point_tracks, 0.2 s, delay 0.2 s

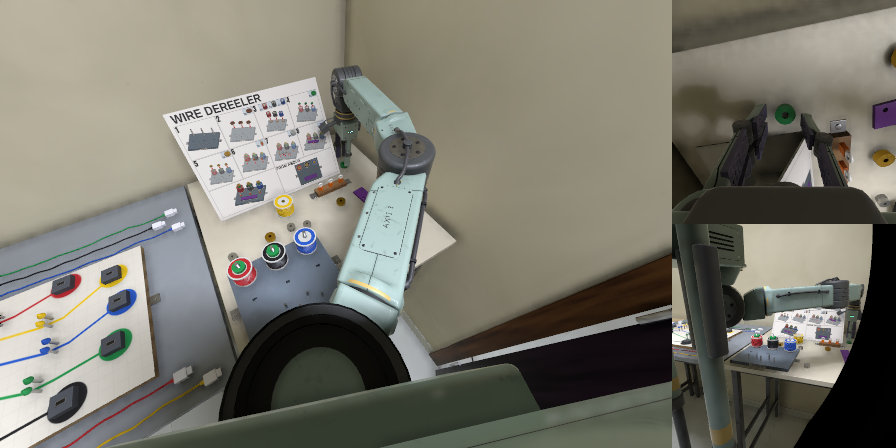R 30 -240 821, 0 59 80, 36 75 -56, 43. Base. Head -10 54. Camera 1339, 0 -59 -81
0: (344.3, 124.0, 0.724)
1: (340.0, 150.5, 0.838)
2: (346.7, 161.0, 0.803)
base: (0.000, 0.000, 0.000)
head: (-0.166, 0.938)

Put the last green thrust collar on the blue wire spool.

0: (344.5, 126.3, 0.730)
1: (340.2, 152.3, 0.844)
2: (346.8, 162.7, 0.809)
